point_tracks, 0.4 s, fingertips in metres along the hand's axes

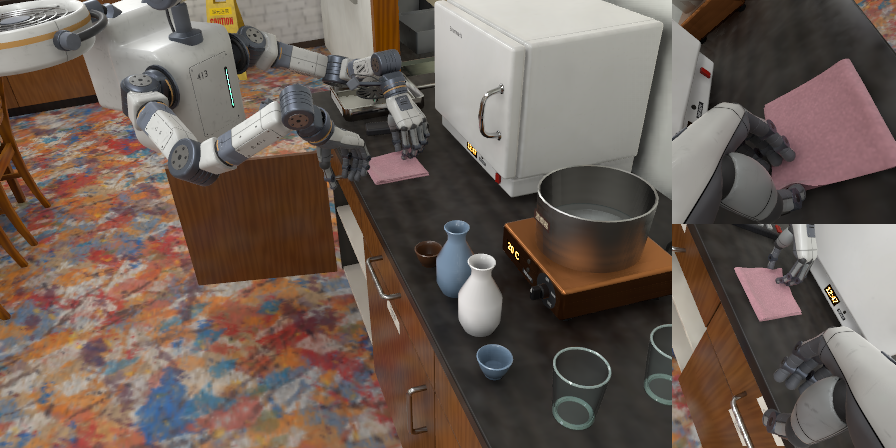R 9 -94 1204, 10 83 55, 65 -47 60, 29, tips 15 25 125, 21 69 125, 4 69 125, -12 69 122, -28 71 109. L 167 -182 1478, 8 83 56, -41 -48 77, 26, tips 15 -25 124, 21 -64 125, 4 -68 125, -12 -67 122, -28 -71 110. Camera 1494, -10 -83 -55
0: (333.0, 122.2, 1.138)
1: (331.4, 181.8, 1.189)
2: (346.8, 171.6, 1.218)
3 thumb: (0.015, 0.025, 0.125)
4 index: (0.021, 0.069, 0.125)
5 middle: (0.004, 0.069, 0.125)
6 ring: (-0.012, 0.069, 0.122)
7 little: (-0.028, 0.071, 0.109)
10: (401.0, 105.4, 1.412)
11: (397.2, 146.9, 1.496)
12: (406.2, 154.0, 1.461)
13 thumb: (0.015, -0.025, 0.124)
14 index: (0.021, -0.064, 0.125)
15 middle: (0.004, -0.068, 0.125)
16 ring: (-0.012, -0.067, 0.122)
17 little: (-0.028, -0.071, 0.110)

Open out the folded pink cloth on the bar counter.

0: (333.0, 122.3, 1.138)
1: (331.4, 181.9, 1.189)
2: (346.8, 171.7, 1.218)
7 little: (-0.027, 0.071, 0.109)
10: (402.3, 107.0, 1.408)
11: (399.4, 149.3, 1.488)
12: (406.1, 154.6, 1.462)
13 thumb: (0.015, -0.032, 0.124)
14 index: (0.021, -0.057, 0.126)
15 middle: (0.004, -0.061, 0.125)
16 ring: (-0.012, -0.059, 0.122)
17 little: (-0.028, -0.061, 0.110)
